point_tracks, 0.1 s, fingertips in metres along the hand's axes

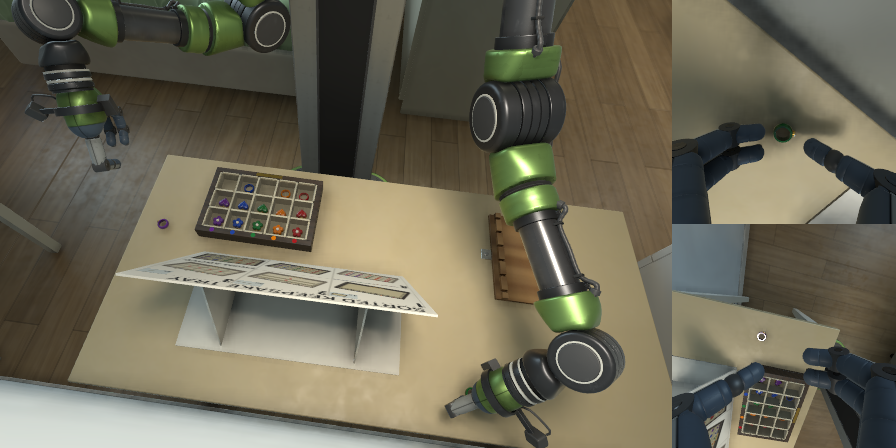R -403 -128 689, -3 48 88, -19 -87 46, 37, tips 0 -28 130, 12 26 130, -12 26 131. L 245 300 654, -3 48 88, -92 33 -22, 37, tips 0 28 130, 12 -26 131, -12 -26 131. Base. Camera 730, 3 -48 -88
0: (81.6, 105.3, 0.584)
1: (116.8, 166.3, 0.676)
2: (119.4, 142.5, 0.702)
3 thumb: (0.000, -0.028, 0.130)
4 index: (0.012, 0.026, 0.130)
5 middle: (-0.012, 0.026, 0.131)
10: (503.2, 387.3, 0.549)
11: (460.1, 400.3, 0.648)
12: (487.1, 386.4, 0.660)
13 thumb: (0.000, 0.028, 0.130)
14 index: (0.012, -0.026, 0.131)
15 middle: (-0.012, -0.026, 0.131)
base: (0.000, 0.000, 0.000)

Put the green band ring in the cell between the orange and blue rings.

0: (81.5, 105.3, 0.584)
1: (116.8, 166.4, 0.676)
2: (119.3, 142.5, 0.702)
3 thumb: (0.000, -0.027, 0.130)
4 index: (0.012, 0.026, 0.131)
10: (502.2, 386.9, 0.551)
11: (459.9, 399.7, 0.651)
12: (486.0, 386.4, 0.663)
13 thumb: (0.000, 0.025, 0.130)
14 index: (0.012, -0.023, 0.131)
15 middle: (-0.012, -0.024, 0.131)
